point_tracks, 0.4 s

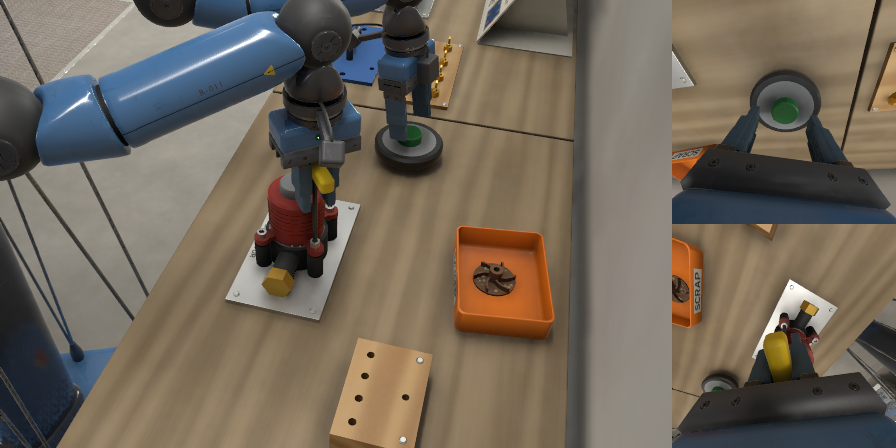R -25 -35 841, -2 72 70, -92 26 -29, 22. L 119 -165 1092, 12 77 63, 55 -57 60, 66. Base. Camera 711, 2 -72 -70
0: (313.9, 113.3, 0.757)
1: (329.9, 190.1, 0.847)
2: (298.6, 198.6, 0.835)
10: (405.4, 49.6, 1.017)
11: (422.2, 106.8, 1.118)
12: (396.0, 132.9, 1.066)
base: (0.000, 0.000, 0.000)

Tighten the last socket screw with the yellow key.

0: (313.8, 115.2, 0.759)
1: (321.4, 198.4, 0.839)
2: (307.1, 193.2, 0.846)
10: (406.0, 49.7, 1.017)
11: (422.6, 107.0, 1.118)
12: (396.3, 133.0, 1.066)
